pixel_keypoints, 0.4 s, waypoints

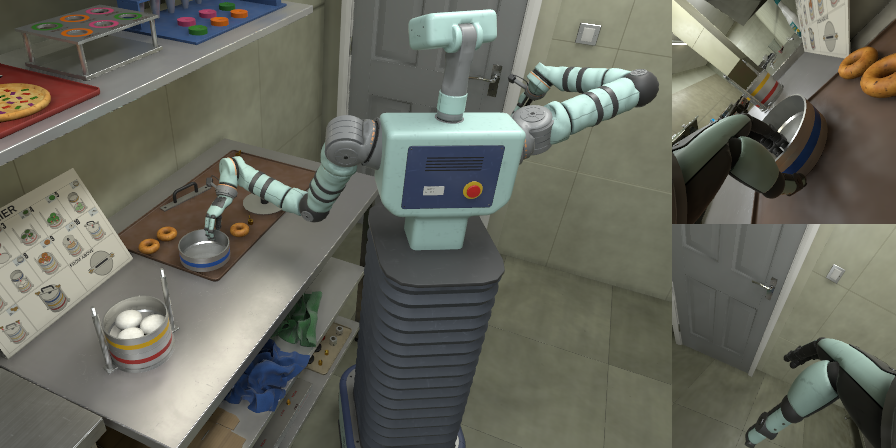R 601 -371 1818, -32 65 69, 56 -46 69, 81, tips 13 -10 103, 18 89 104, 3 90 105. L -366 29 1647, -10 92 38, 24 -35 91, 30, tips 13 -18 104, 18 -60 105, 3 -61 105. Base. Camera 1884, 4 -82 -57

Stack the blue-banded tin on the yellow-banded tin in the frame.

R700287500 L379457500381509496375516504t500493500i500508500m500508500 B500500500
